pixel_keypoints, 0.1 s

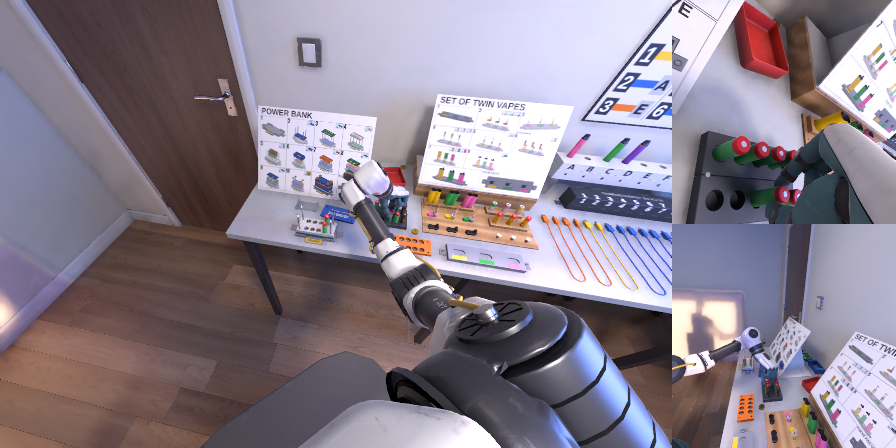R 186 -39 827, 18 76 62, 65 -57 51, 3, tips 15 34 124, 16 59 126, 6 45 63, -10 41 57, -22 41 52. Base. Head -32 47. Camera 646, 2 -66 -75

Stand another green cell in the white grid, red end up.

R552433495553481499554479493t501511497i502490497m500501499r499501499l500501499 B500500500 E500500
